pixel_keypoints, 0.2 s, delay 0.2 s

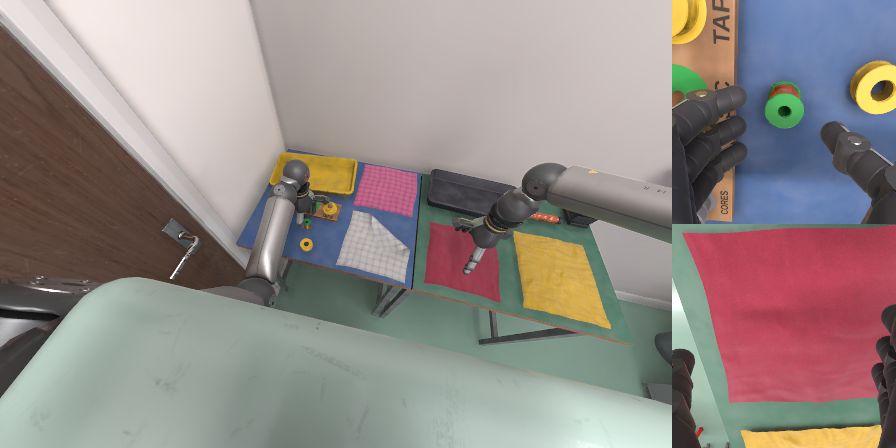R 418 78 717, 0 52 85, 26 -83 50, 126, tips 0 -75 145, 23 74 147, 0 74 147, -23 74 147. L -115 -27 847, 0 52 86, -19 84 -51, 53, tips 0 36 145, 23 -34 146, 0 -35 147, -23 -34 146. Base. Camera 777, 0 -52 -85

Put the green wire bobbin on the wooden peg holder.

R650507499 L466466529467504530471484522t500493500i500507500m500507500r500507500
